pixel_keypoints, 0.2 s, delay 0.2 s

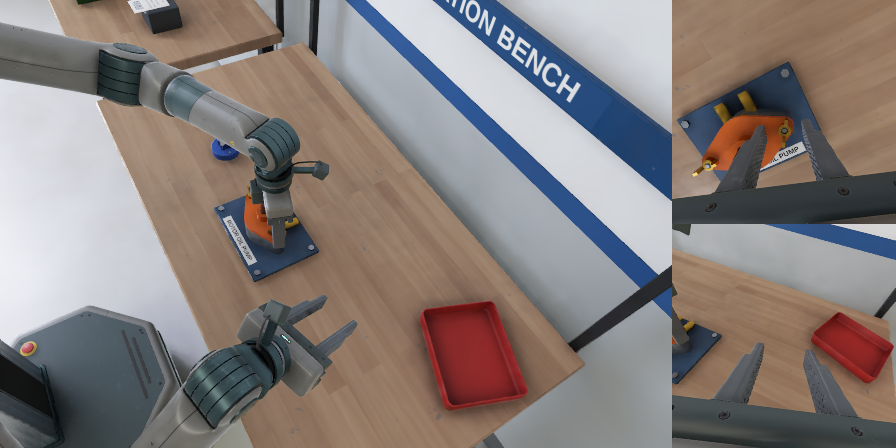R -3 151 776, 50 -15 85, 75 58 -33, 55. L -125 16 993, -8 57 82, 22 81 -54, 49. Camera 910, 8 -57 -82

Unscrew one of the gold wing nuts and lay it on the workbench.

R455676499 L439458503443531503438491503
